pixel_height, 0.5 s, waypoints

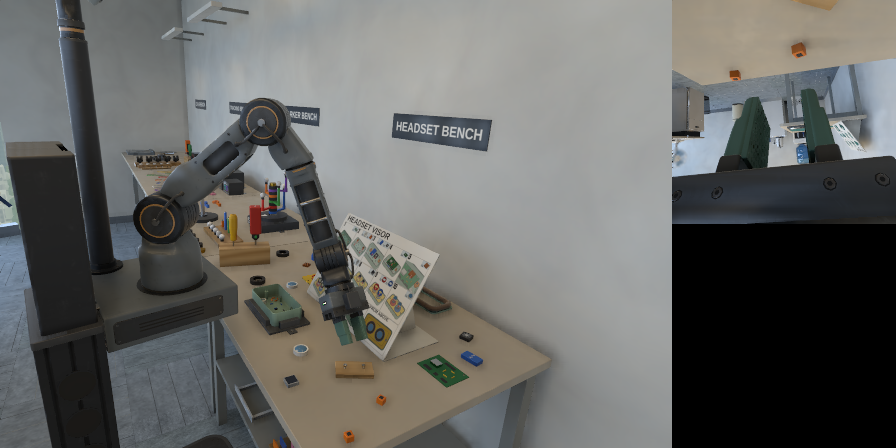R 63 494 771, 31 79 -52, 85 2 53, 30. Base. Camera 610, 1 29 96, 100 -5 0

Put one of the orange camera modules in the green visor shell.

R382369089498499496500 B500500500
